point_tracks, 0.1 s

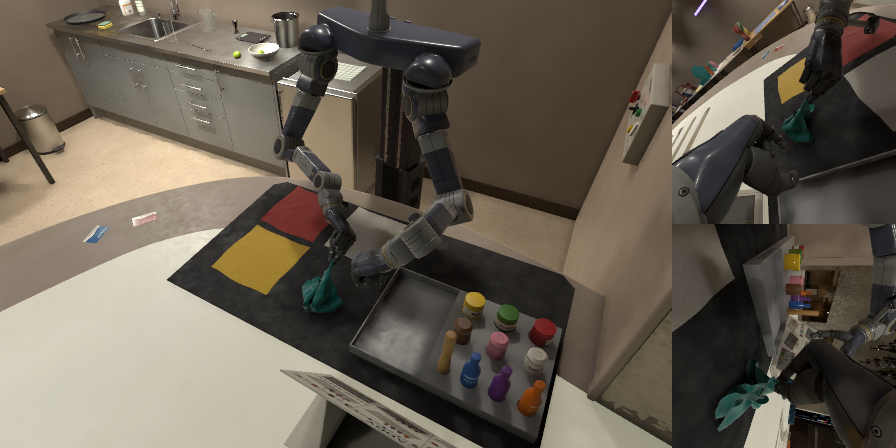R -6 102 1210, -38 92 -8, 81 29 -51, 0, tips 14 40 125, 17 50 125, 7 45 63, -10 43 56, -22 42 51. L 82 148 1071, 2 74 67, 94 22 -27, 23, tips 15 -20 124, 15 -73 125, 6 -44 74, -10 -41 66, -21 -39 60. Base. Camera 989, -4 -74 -67
0: (348.5, 220.2, 1.220)
1: (330.0, 257.2, 1.215)
2: (335.6, 259.5, 1.205)
3: (0.014, 0.040, 0.125)
4: (0.017, 0.050, 0.125)
5: (0.007, 0.045, 0.063)
6: (-0.010, 0.043, 0.056)
7: (-0.022, 0.042, 0.051)
10: (368.6, 247.9, 0.990)
11: (375.2, 282.9, 1.065)
12: (359.0, 278.6, 1.076)
13: (0.015, -0.020, 0.124)
14: (0.015, -0.073, 0.125)
15: (0.006, -0.044, 0.074)
16: (-0.010, -0.041, 0.066)
17: (-0.021, -0.039, 0.060)
base: (0.000, 0.000, 0.000)

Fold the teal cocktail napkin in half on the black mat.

0: (344.0, 212.0, 1.193)
1: (326.1, 250.1, 1.196)
2: (331.6, 252.5, 1.186)
3: (0.018, 0.065, 0.115)
4: (0.021, 0.028, 0.115)
6: (-0.011, 0.043, 0.056)
10: (368.4, 247.9, 0.990)
11: (375.1, 282.9, 1.065)
12: (359.0, 278.6, 1.076)
